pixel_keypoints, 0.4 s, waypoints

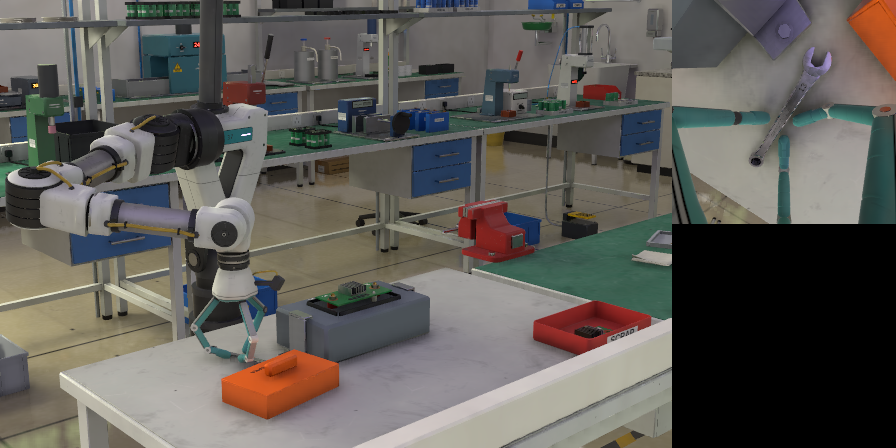R -188 276 1809, 1 97 24, -51 21 -83, 30, tips 0 -26 168, 17 10 167, -16 9 167. Base. Camera 671, -1 -97 -23

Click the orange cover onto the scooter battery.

R401564483410649482397660484t500506499i500500500m500500499 B500500500
